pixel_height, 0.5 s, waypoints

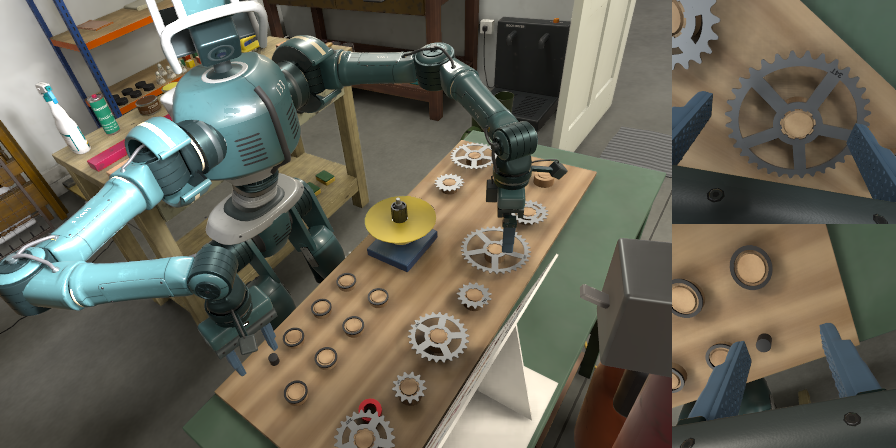R -251 660 453, 1 100 0, -75 1 -66, 56. L 245 692 726, 0 100 -1, -24 -1 -97, 108. Base. Camera 774, -11 65 75, 99 17 0

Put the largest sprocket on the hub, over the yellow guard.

R255354114 L506226082 B500456501
